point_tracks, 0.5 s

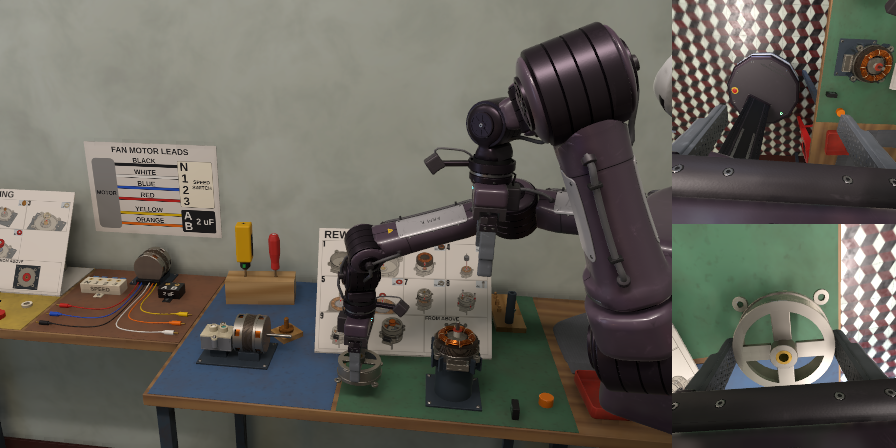R 49 295 1316, 0 94 35, -20 34 -92, 91. L 233 46 976, 0 94 34, 19 -34 92, 110. Base. Camera 1606, 0 -94 -35
0: (359.0, 311.6, 1.274)
1: (362.2, 347.8, 1.367)
2: (353.6, 376.5, 1.265)
10: (489.3, 178.9, 0.935)
11: (481.3, 237.3, 1.036)
12: (483.9, 268.7, 0.916)
base: (0.000, 0.000, 0.000)

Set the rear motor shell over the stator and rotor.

0: (372.0, 261.8, 1.234)
1: (373.8, 303.6, 1.323)
2: (366.9, 327.2, 1.229)
10: (489.6, 178.8, 0.935)
11: (481.5, 237.3, 1.036)
12: (484.2, 268.6, 0.916)
